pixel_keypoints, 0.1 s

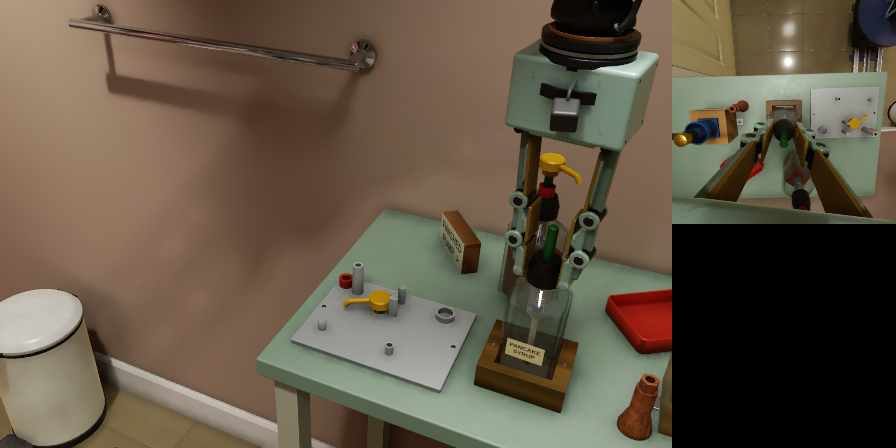R 244 40 755, 1 86 51, -81 -30 51, 39. Camera 600, 0 -85 -52

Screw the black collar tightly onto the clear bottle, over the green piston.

R727413499729563503689538501
